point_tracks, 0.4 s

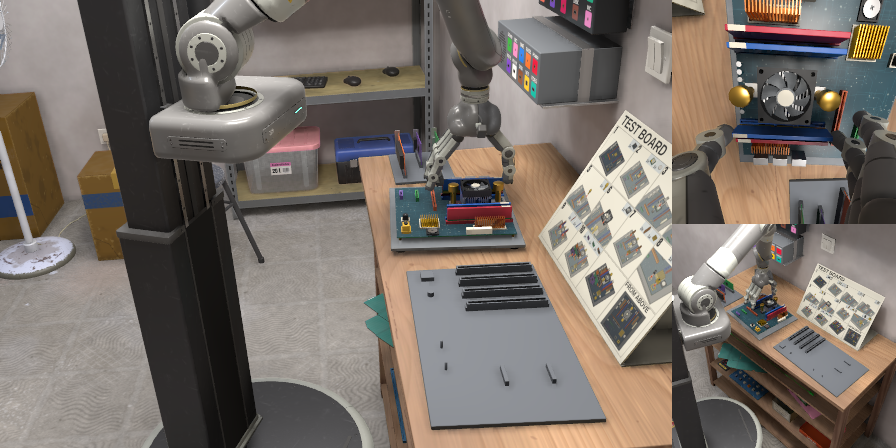R 303 -107 1562, 6 89 46, -100 3 8, 126, tips 0 -78 176, 30 95 176, 0 72 178, -30 95 176. Base. Camera 717, -7 -89 -46
0: (473.0, 123.5, 1.508)
1: (504.7, 173.8, 1.557)
2: (438.3, 175.9, 1.568)
3: (0.000, -0.078, 0.176)
4: (0.030, 0.095, 0.176)
5: (0.000, 0.072, 0.178)
6: (-0.030, 0.095, 0.176)
base: (0.000, 0.000, 0.000)

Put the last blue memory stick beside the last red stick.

0: (471.3, 127.5, 1.510)
1: (500.6, 177.3, 1.559)
2: (441.0, 179.9, 1.571)
3: (0.000, -0.050, 0.179)
5: (0.000, 0.029, 0.177)
6: (-0.030, 0.095, 0.175)
